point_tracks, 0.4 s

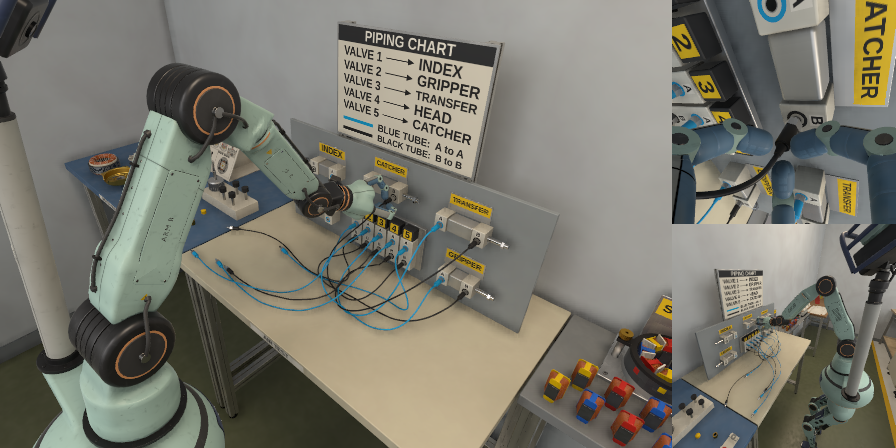R 130 -54 1079, 74 3 68, 62 -42 -66, 18, tips 0 -18 132, 13 7 130, -16 8 132. Base. Camera 799, 0 -84 -55
0: (352.6, 198.5, 0.998)
1: (380.8, 204.9, 1.092)
2: (391.2, 198.2, 1.067)
3: (0.000, -0.018, 0.132)
4: (0.013, 0.007, 0.130)
5: (-0.016, 0.008, 0.132)
base: (0.000, 0.000, 0.000)

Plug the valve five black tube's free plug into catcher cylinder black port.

0: (350.7, 206.8, 0.998)
1: (380.4, 204.8, 1.089)
2: (388.1, 199.7, 1.068)
3: (0.000, -0.012, 0.132)
4: (0.011, 0.006, 0.132)
5: (-0.011, 0.006, 0.132)
